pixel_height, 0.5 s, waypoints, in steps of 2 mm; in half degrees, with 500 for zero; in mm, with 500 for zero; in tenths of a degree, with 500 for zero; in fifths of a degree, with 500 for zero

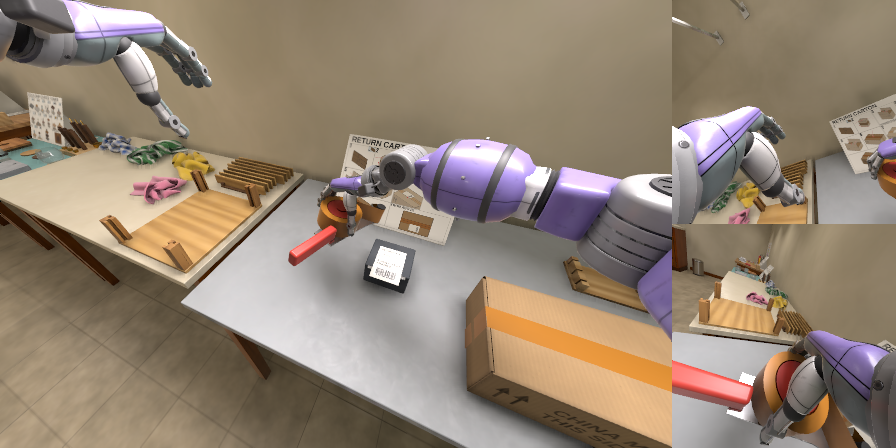R -3 357 438, -26 96 -2, -60 -15 79, 96, tips 14 -15 122, 21 105 124, 4 104 126, -13 103 122. L -210 82 361, 15 86 48, -10 50 -86, 80, tips 15 1 124, 21 -94 125, 4 -94 125, -12 -95 122. Base. Head 7 41. Camera 1339, 0 66 75, 100 0 0

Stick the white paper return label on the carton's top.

R331226472504463474493t499534505i499475504m500486501r502492502 L190101628500500500501t500500500i500500500m499499500r500500500 B500500500
